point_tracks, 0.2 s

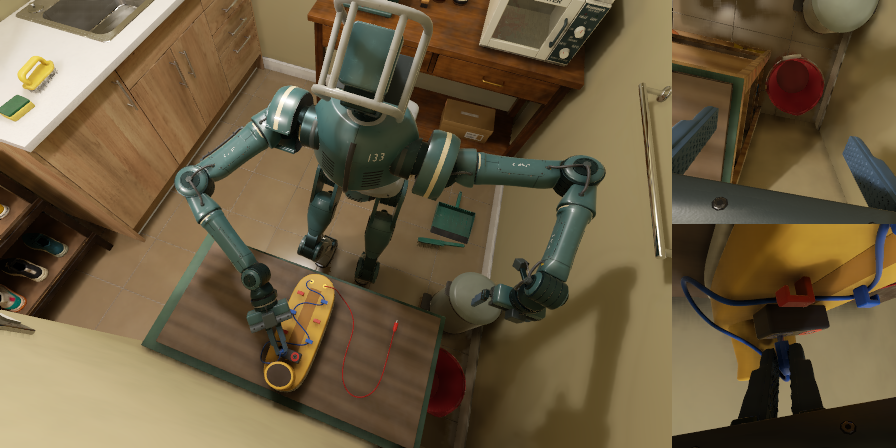R -150 337 866, 30 95 8, 93 -31 19, 11. L 429 229 844, -3 44 90, 94 33 -13, 110. Base. Camera 1040, 3 -44 -90
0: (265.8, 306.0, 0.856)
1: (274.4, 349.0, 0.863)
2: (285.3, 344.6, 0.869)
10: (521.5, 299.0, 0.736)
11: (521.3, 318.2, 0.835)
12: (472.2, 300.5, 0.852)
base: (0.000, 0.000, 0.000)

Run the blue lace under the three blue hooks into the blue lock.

0: (266.0, 306.3, 0.861)
1: (276.5, 348.0, 0.871)
2: (283.5, 345.2, 0.875)
10: (521.4, 299.3, 0.736)
11: (521.2, 318.4, 0.835)
12: (472.1, 300.6, 0.853)
